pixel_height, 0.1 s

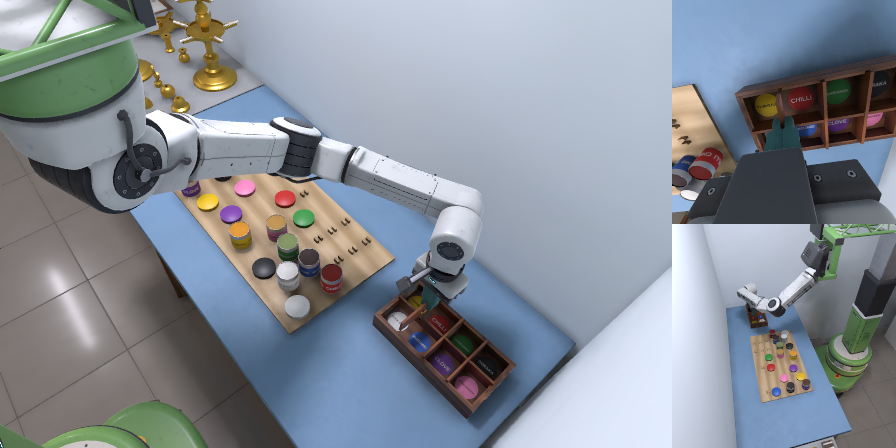R 218 840 474, -1 100 0, 64 1 -77, 4. Base. Camera 935, 2 78 63, 100 -3 0

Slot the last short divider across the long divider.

R430301092499498499496 B500500500
